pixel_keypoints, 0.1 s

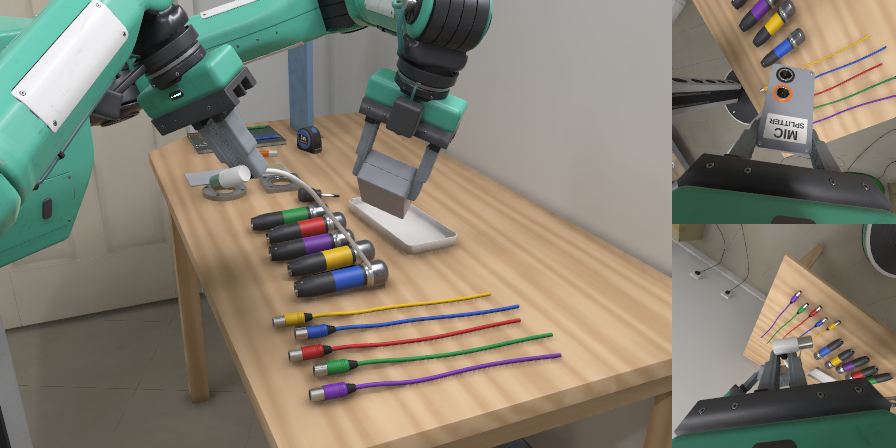R -94 -62 693, 50 74 45, -79 18 59, 12. L 64 -58 800, -27 80 54, 89 41 -17, 64. Camera 535, 0 -91 -40

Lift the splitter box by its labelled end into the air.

R330209497407352502392362489 L579261452562424443506382436
